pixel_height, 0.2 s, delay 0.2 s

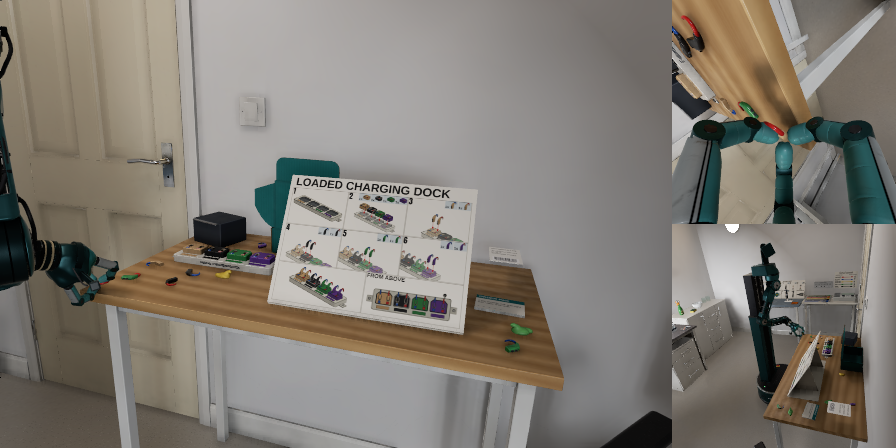R -528 429 963, 9 71 70, -91 35 -24, 9, tips 0 -14 136, 11 7 136, -10 6 135. Base. Camera 446, 1 27 96, 100 -3 0

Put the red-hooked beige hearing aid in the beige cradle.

R099265046509523513491t500503498i498498498m502500499 B500500500
